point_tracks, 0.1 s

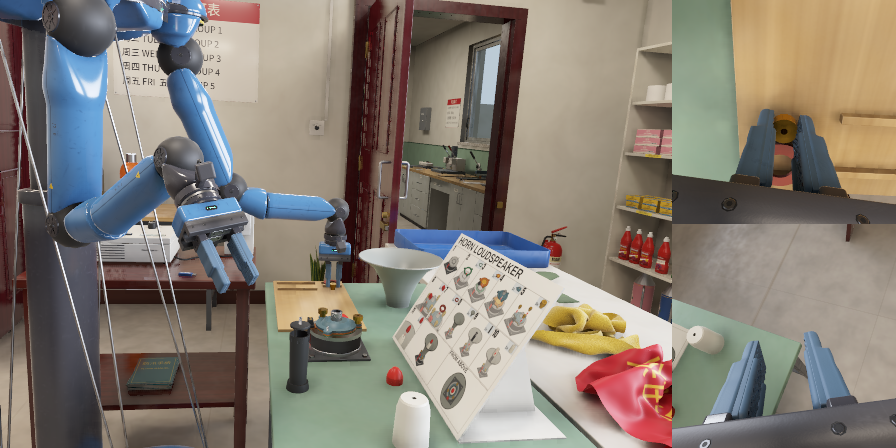R -143 77 740, 48 80 -37, -77 18 -61, 35. L -9 179 1578, -5 98 18, -100 -4 -3, 19. Base. Camera 493, 5 -98 -18
0: (203.1, 210.3, 0.784)
1: (252.0, 271.9, 0.757)
2: (217.6, 281.4, 0.723)
10: (334.0, 243.3, 1.557)
11: (325.6, 281.4, 1.578)
12: (338.5, 281.9, 1.579)
base: (0.000, 0.000, 0.000)

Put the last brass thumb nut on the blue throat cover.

0: (203.3, 210.3, 0.784)
1: (252.3, 272.0, 0.757)
2: (217.8, 281.4, 0.723)
10: (334.0, 238.1, 1.553)
11: (327.3, 276.5, 1.574)
12: (337.0, 276.8, 1.575)
